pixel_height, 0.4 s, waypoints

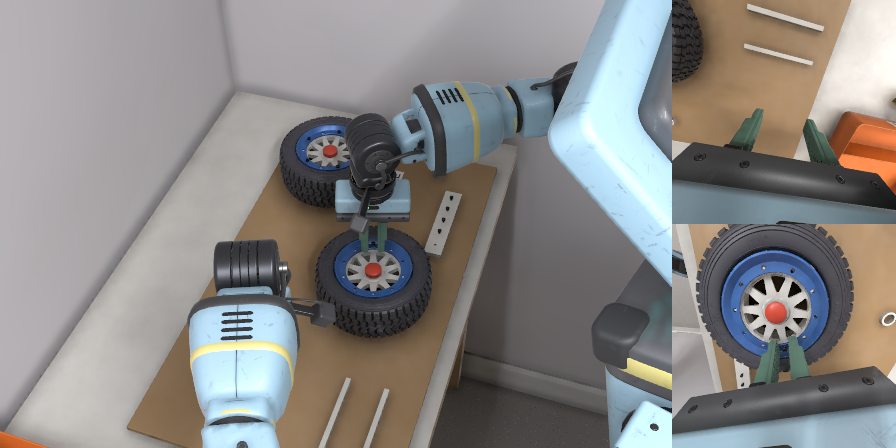R 21 988 863, 0 100 -1, -100 0 3, 14. L -129 930 593, 0 100 -1, -33 -1 -94, 57. Base. Camera 1078, -3 74 68, 100 4 0

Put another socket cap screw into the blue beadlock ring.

R375229115500500500501 L265369148500500500500 B500500500
